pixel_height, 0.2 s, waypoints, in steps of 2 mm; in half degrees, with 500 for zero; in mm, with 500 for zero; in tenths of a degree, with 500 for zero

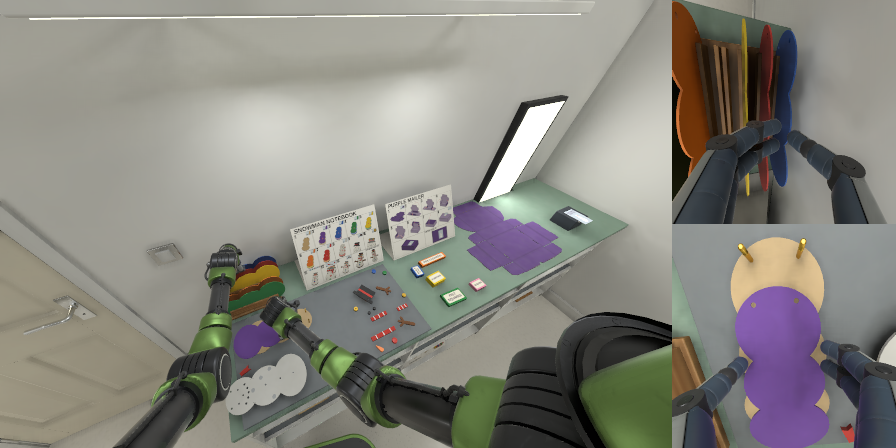R -213 916 407, 1 100 -1, 41 -1 -91, 79, tips 0 -49 146, 12 48 147, -12 48 147. L -409 798 606, -7 94 34, -42 -34 84, 7, tips 0 12 146, 12 -11 147, -12 -12 147. Base. Camera 1819, 0 68 73, 100 0 0

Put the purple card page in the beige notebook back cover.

R279326443500500500501t500500500i500500500m500500500 L238264511500500500499t500500500i500500500m500500500 B500500500
